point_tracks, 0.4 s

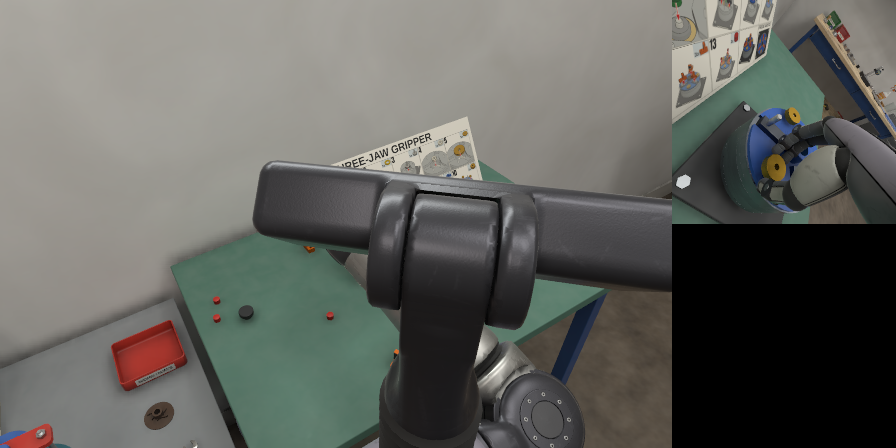R 172 100 1045, 5 77 64, 93 -28 26, 27, tips 13 19 104, 20 59 106, 5 58 105, -9 33 53. Base. Camera 1721, -5 -77 -64
0: (417.7, 227.0, 0.969)
1: (405.0, 272.5, 1.039)
2: (424.0, 266.1, 1.051)
3: (0.013, 0.019, 0.104)
4: (0.020, 0.059, 0.106)
5: (0.005, 0.058, 0.105)
6: (-0.009, 0.033, 0.053)
base: (0.000, 0.000, 0.000)

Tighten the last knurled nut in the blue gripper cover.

0: (417.4, 227.4, 0.968)
1: (409.7, 275.2, 1.033)
2: (418.5, 263.9, 1.058)
3: (0.013, 0.023, 0.104)
4: (0.020, 0.053, 0.105)
5: (0.005, 0.060, 0.105)
6: (-0.009, 0.033, 0.056)
